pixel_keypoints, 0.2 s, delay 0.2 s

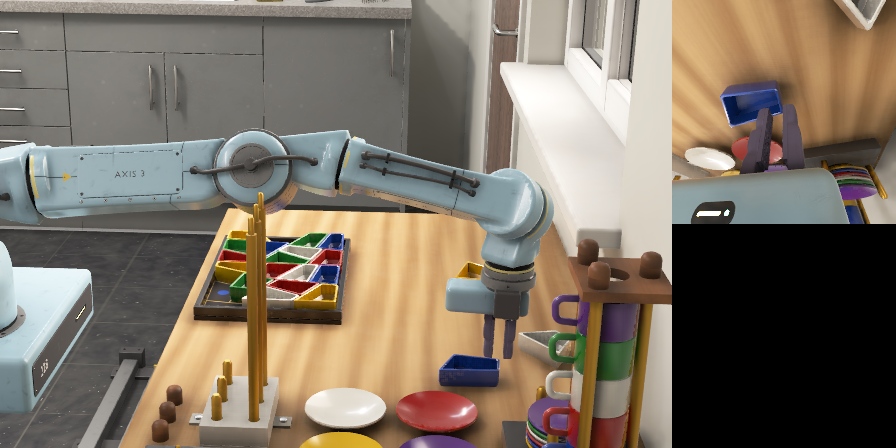R 218 161 1459, -2 94 33, 99 6 -14, 13. Base. Camera 678, 1 -95 -33

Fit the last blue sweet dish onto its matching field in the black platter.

R670566502651692502677694502 B500500500
